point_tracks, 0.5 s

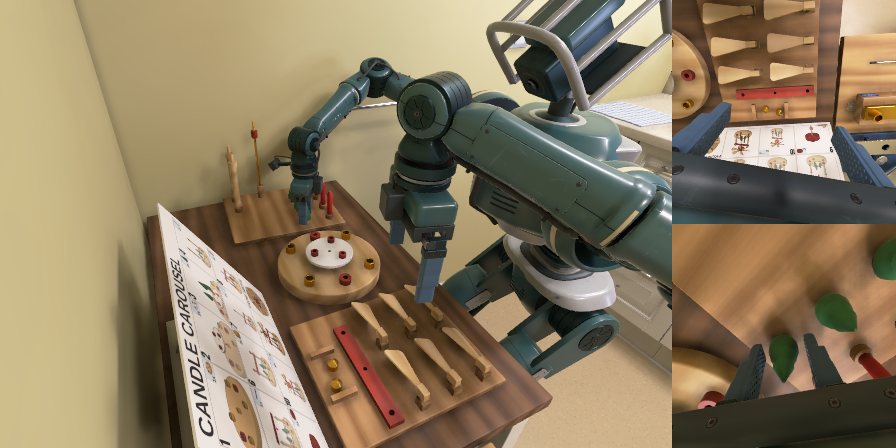R -82 -24 1030, -3 83 56, 15 -55 82, 43. L 98 51 514, -2 83 55, 15 55 -82, 110. Base. Camera 1388, 2 -83 -55
0: (303.5, 173.7, 0.963)
1: (301.7, 220.3, 1.004)
2: (306.8, 207.9, 1.056)
10: (421.1, 180.6, 0.448)
11: (424.7, 294.8, 0.460)
12: (394.8, 233.2, 0.567)
base: (0.000, 0.000, 0.000)

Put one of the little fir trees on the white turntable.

0: (303.5, 173.7, 0.964)
1: (302.5, 218.3, 1.012)
2: (306.1, 209.7, 1.048)
10: (421.2, 180.6, 0.448)
11: (424.7, 294.7, 0.460)
12: (394.9, 233.2, 0.567)
